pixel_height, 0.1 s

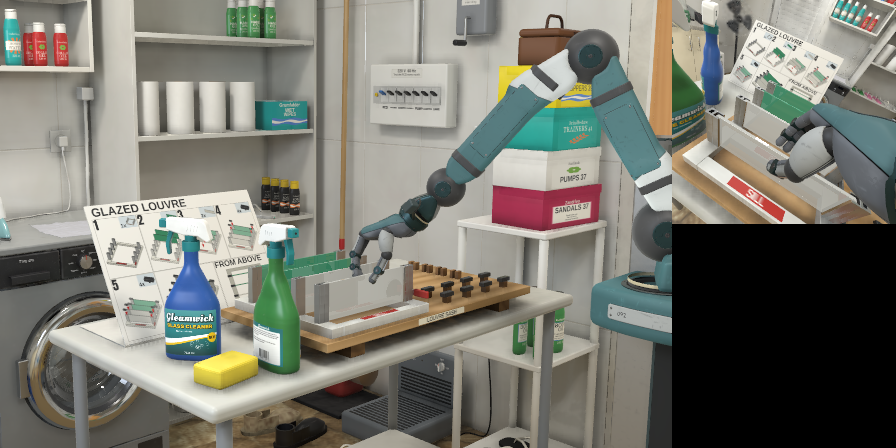R 62 379 1634, -29 93 -23, -74 -7 66, 24, tips 15 27 124, 21 66 125, 4 66 125. Base. Camera 520, 0 17 99, 100 -1 0

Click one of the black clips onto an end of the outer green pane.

R365260168500500500501t500499500i500499500m500501500 B500500500
